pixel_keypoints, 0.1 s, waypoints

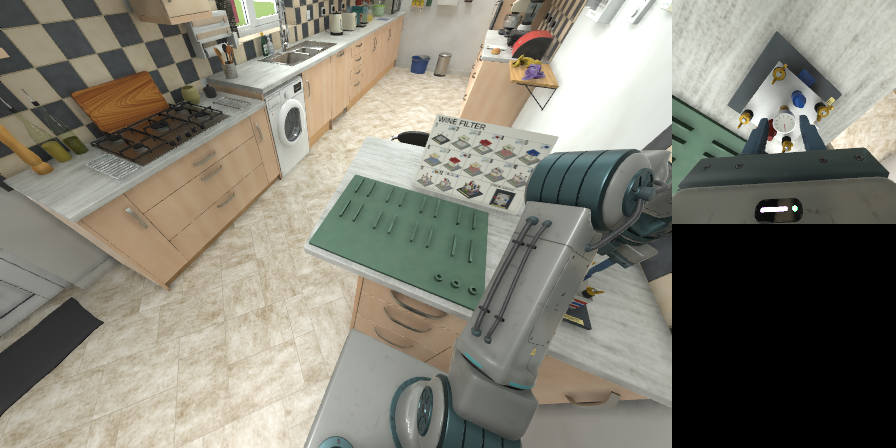R 655 104 599, 0 65 76, 32 72 -61, 44. Base. Camera 668, 0 -65 -76

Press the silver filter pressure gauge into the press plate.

R802504425741535439767565435 B500500500
